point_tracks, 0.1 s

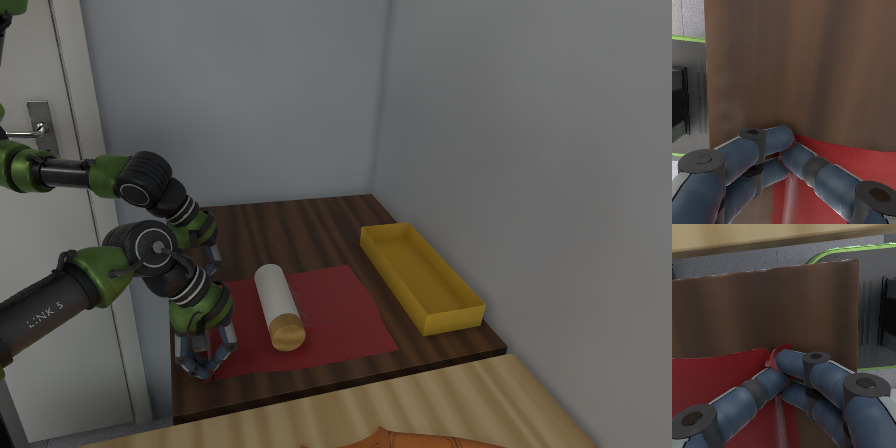R -205 223 735, -7 87 48, -95 8 -30, 0, tips 0 -7 146, 12 3 147, -12 4 147. L -278 112 928, -7 87 48, 95 -9 30, 0, tips 0 7 145, 12 -3 146, -12 -3 146. Base. Camera 1379, 7 -87 -48
0: (200.5, 304.0, 0.677)
1: (211.9, 363.0, 0.737)
2: (198.8, 365.2, 0.732)
3: (0.000, -0.007, 0.146)
4: (0.012, 0.003, 0.147)
5: (-0.012, 0.004, 0.147)
10: (191.1, 227.0, 0.870)
11: (201.0, 278.7, 0.931)
12: (190.5, 280.0, 0.925)
13: (0.000, 0.007, 0.145)
14: (0.012, -0.003, 0.146)
15: (-0.012, -0.003, 0.146)
base: (0.000, 0.000, 0.000)

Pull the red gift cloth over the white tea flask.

0: (200.0, 298.7, 0.670)
1: (204.6, 359.9, 0.728)
2: (191.2, 360.8, 0.722)
3: (0.000, 0.028, 0.122)
4: (0.012, -0.023, 0.131)
5: (-0.012, -0.023, 0.131)
10: (191.7, 220.8, 0.865)
11: (196.6, 274.2, 0.923)
12: (186.0, 275.0, 0.915)
13: (0.000, -0.024, 0.123)
14: (0.012, 0.023, 0.131)
15: (-0.012, 0.021, 0.131)
